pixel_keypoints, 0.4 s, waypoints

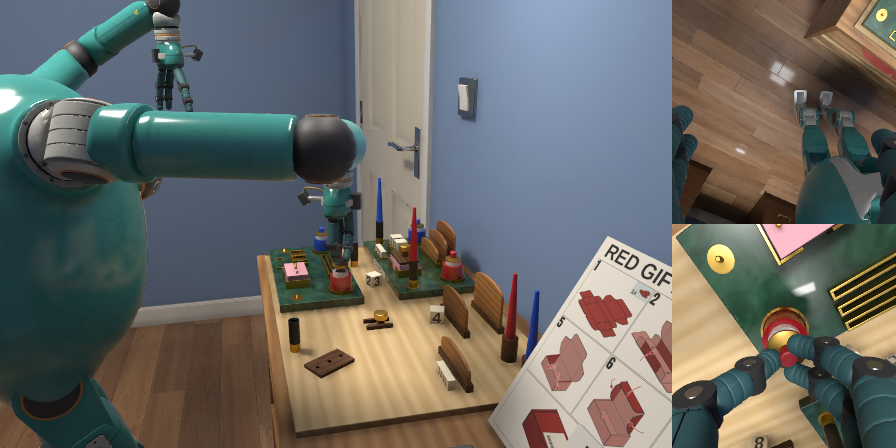R 8 63 1100, 3 94 34, 29 -33 90, 2, tips 0 -10 145, 12 11 146, -12 7 147. L -389 -287 1328, 3 95 30, 62 22 -75, 126, tips 0 75 145, 12 -74 147, -12 -74 147. Base. Camera 507, -3 -95 -31

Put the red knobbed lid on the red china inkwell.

R501466500502553503504548498t500504499i500497499m500497499 L334246500 B500500500
